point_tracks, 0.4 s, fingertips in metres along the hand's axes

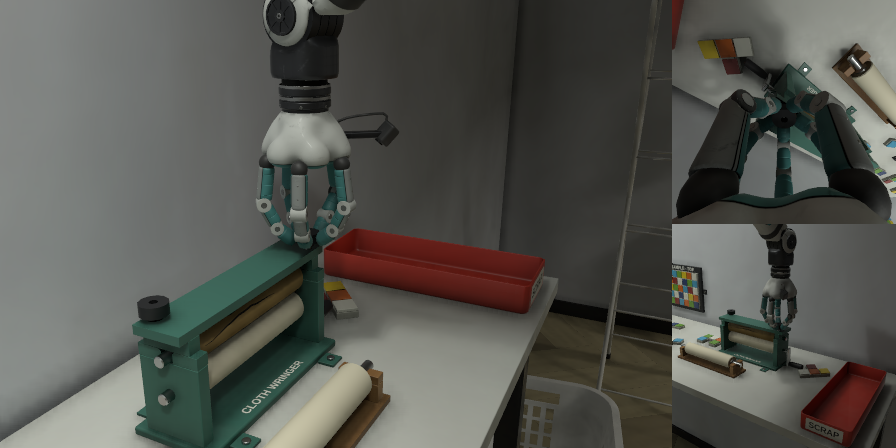R -35 10 778, 0 95 31, -69 23 -69, 24, tips 0 -19 145, 18 -7 145, 12 16 145, -12 16 146, -18 -6 145. Camera 409, 0 -95 -32
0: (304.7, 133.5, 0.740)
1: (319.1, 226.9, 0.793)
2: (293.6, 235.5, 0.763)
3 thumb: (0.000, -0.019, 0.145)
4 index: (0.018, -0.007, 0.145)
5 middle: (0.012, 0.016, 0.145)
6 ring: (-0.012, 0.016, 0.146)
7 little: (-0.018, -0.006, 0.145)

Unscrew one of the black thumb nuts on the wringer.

0: (305.1, 131.7, 0.740)
1: (306.1, 225.8, 0.791)
2: (306.8, 233.3, 0.764)
3 thumb: (0.000, -0.007, 0.139)
4 index: (0.001, 0.001, 0.135)
5 middle: (0.001, 0.002, 0.135)
6 ring: (0.001, -0.001, 0.134)
7 little: (0.000, 0.001, 0.135)
